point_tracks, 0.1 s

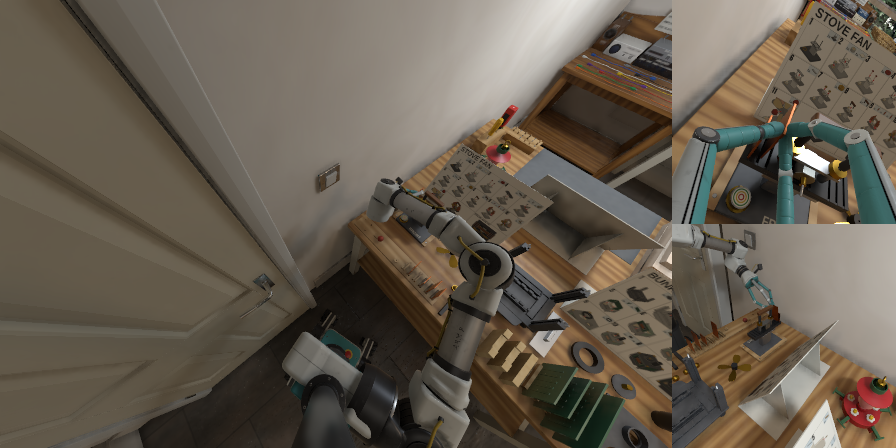R 348 -130 963, 69 -27 67, 63 68 -37, 0, tips 0 -6 199, 4 4 199, -4 4 199. Base. Camera 995, 0 -47 -88
0: (402.5, 198.3, 0.882)
1: (414.2, 191.4, 0.967)
2: (417.8, 194.3, 0.960)
3: (0.000, -0.006, 0.199)
4: (0.004, 0.004, 0.199)
5: (-0.004, 0.004, 0.199)
base: (0.000, 0.000, 0.000)

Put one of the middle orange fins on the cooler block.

0: (402.3, 200.0, 0.889)
1: (412.3, 191.1, 0.976)
2: (418.8, 196.5, 0.963)
3: (0.000, 0.012, 0.192)
4: (-0.015, -0.008, 0.189)
5: (0.014, -0.007, 0.190)
